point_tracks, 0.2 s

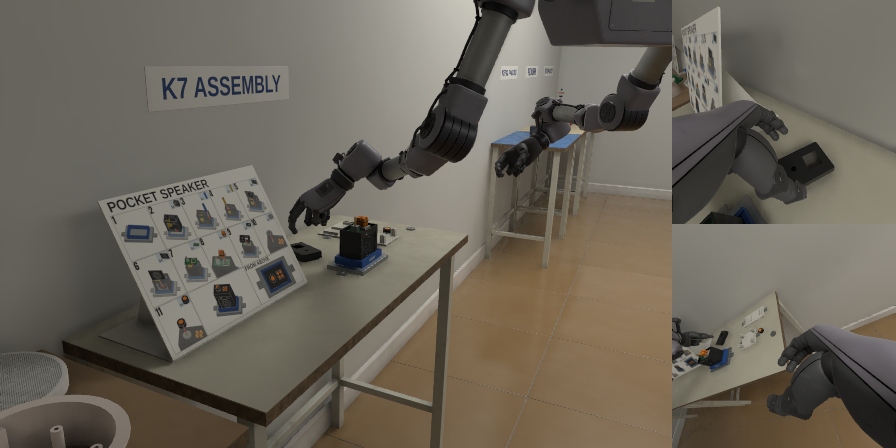R 519 -167 1691, -43 61 -66, -67 28 69, 43, tips 15 18 124, 23 76 126, 5 76 125, -11 40 66, -27 37 59. L -70 1 1455, -20 80 57, 84 -16 51, 74, tips 15 -2 124, 25 -92 126, 5 -92 125, -11 -40 66, -27 -37 60. Base. Camera 491, 0 -96 -27
0: (516.9, 146.3, 1.770)
1: (517.5, 163.5, 1.669)
2: (499.0, 170.8, 1.713)
3: (0.015, 0.018, 0.124)
4: (0.023, 0.076, 0.126)
5: (0.005, 0.076, 0.125)
6: (-0.011, 0.040, 0.066)
7: (-0.027, 0.037, 0.059)
10: (316.2, 184.4, 1.386)
11: (323.6, 220.4, 1.479)
12: (291.8, 226.3, 1.431)
13: (0.015, -0.002, 0.124)
14: (0.025, -0.092, 0.126)
15: (0.005, -0.092, 0.125)
16: (-0.011, -0.040, 0.066)
17: (-0.027, -0.037, 0.060)
base: (0.000, 0.000, 0.000)

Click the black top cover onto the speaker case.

0: (516.9, 146.4, 1.770)
1: (517.5, 163.5, 1.669)
2: (498.9, 170.9, 1.712)
3: (0.015, 0.017, 0.124)
7: (-0.027, 0.037, 0.060)
10: (314.3, 196.5, 1.404)
11: (320.1, 231.8, 1.496)
12: (289.2, 238.1, 1.442)
13: (0.015, -0.001, 0.124)
15: (0.005, -0.093, 0.125)
16: (-0.011, -0.040, 0.067)
